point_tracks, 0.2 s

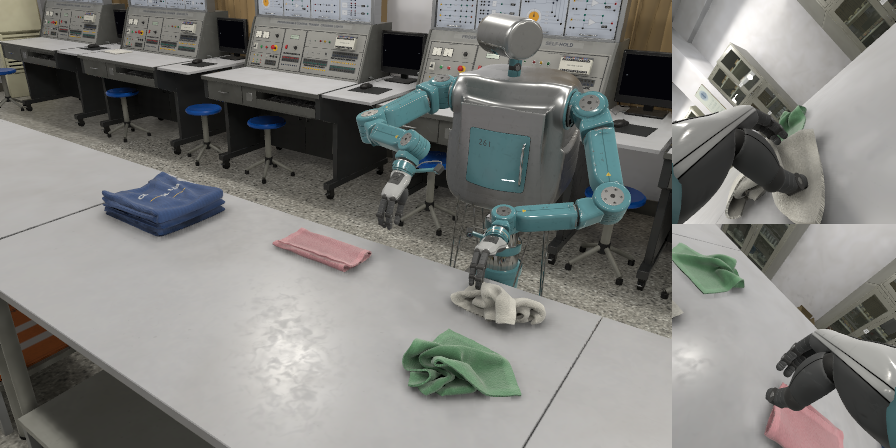R 154 -5 1560, -5 93 36, -61 26 -75, 30, tips 15 24 124, 21 69 126, 4 69 125. L 362 152 1468, -26 96 -12, 37 21 90, 63, tips 15 -9 125, 21 -87 125, 4 -87 125. Base. Camera 1598, 0 -91 -42
0: (395.3, 179.0, 1.516)
1: (396.3, 218.8, 1.578)
2: (386.5, 223.5, 1.541)
3: (0.015, 0.024, 0.124)
4: (0.021, 0.069, 0.126)
5: (0.004, 0.069, 0.125)
10: (486.1, 237.1, 1.483)
11: (477.9, 283.8, 1.506)
12: (473.2, 280.0, 1.431)
13: (0.015, -0.009, 0.125)
14: (0.021, -0.087, 0.125)
15: (0.004, -0.087, 0.125)
base: (0.000, 0.000, 0.000)

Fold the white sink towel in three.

0: (395.3, 179.1, 1.516)
1: (396.2, 218.9, 1.578)
2: (386.4, 223.6, 1.541)
3: (0.015, 0.023, 0.124)
4: (0.021, 0.070, 0.126)
10: (488.5, 236.2, 1.493)
11: (480.5, 282.8, 1.521)
12: (474.3, 278.4, 1.439)
13: (0.015, -0.001, 0.124)
